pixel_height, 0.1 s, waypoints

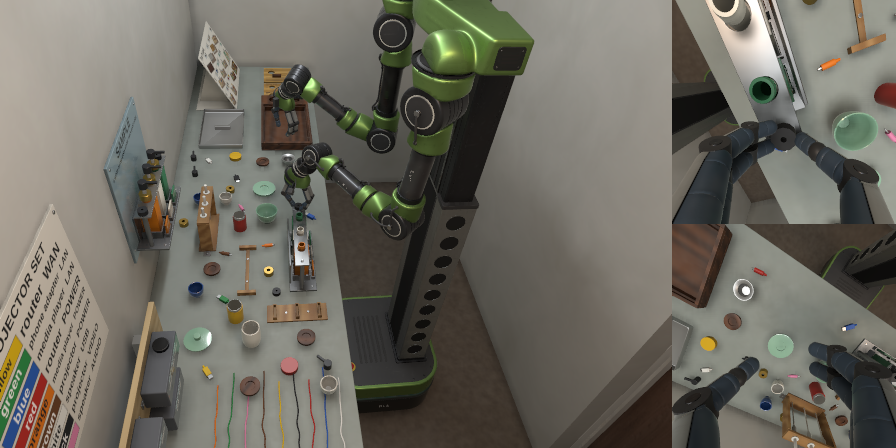R -124 1012 1558, -1 100 0, 67 0 -74, 53, tips 0 -36 145, 12 35 147, -12 35 146. L -55 1136 1274, 4 100 -2, -94 5 33, 19, tips 0 20 144, 12 -16 146, -12 -17 146. Base. Camera 1288, 5 69 72, 100 -7 0

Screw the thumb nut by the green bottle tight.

R283127276500498500499t500500500i500501499m500501500 L297203153500429500506t500503499i500497499m500497500 B500500500
